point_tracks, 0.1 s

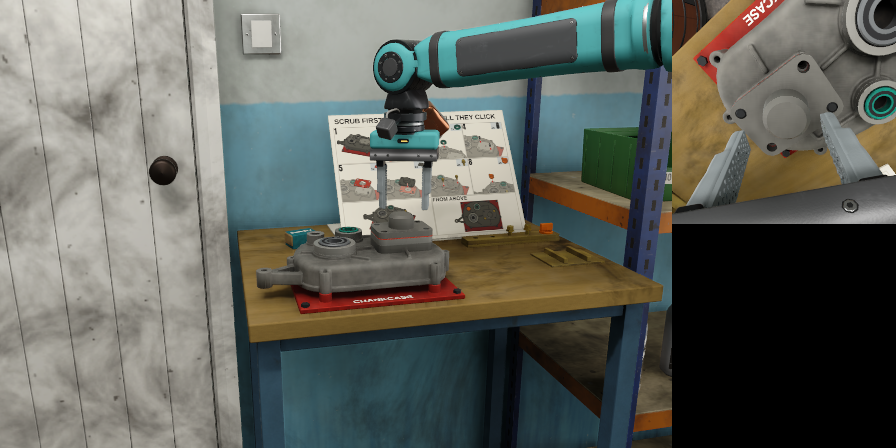R 117 -38 999, 2 97 25, -97 -4 22, 61. Camera 360, -2 -97 -25
0: (403.9, 130.3, 0.969)
1: (426.7, 201.5, 0.990)
2: (379.5, 199.9, 1.009)

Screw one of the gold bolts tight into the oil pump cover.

0: (425.3, 118.3, 0.998)
1: (446.2, 186.3, 1.032)
2: (401.3, 188.0, 1.024)
